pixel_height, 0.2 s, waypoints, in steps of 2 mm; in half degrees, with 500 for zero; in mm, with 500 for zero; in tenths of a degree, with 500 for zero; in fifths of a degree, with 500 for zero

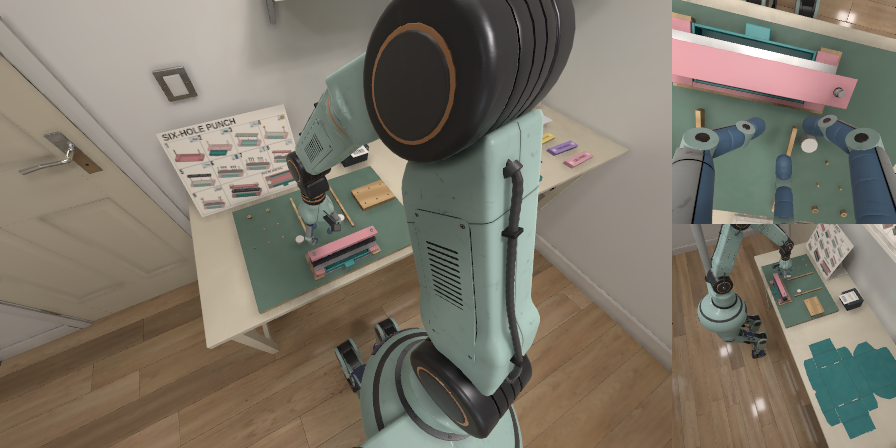R -50 575 363, 3 100 -5, -99 2 -12, 44, tips 0 -30 146, 26 15 147, -26 15 147. Base. Head -26 56. Camera 1469, 0 83 56, 100 0 0

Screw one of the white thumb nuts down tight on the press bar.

R313231443501463503501t500500500i500500500m500500500 B500500500
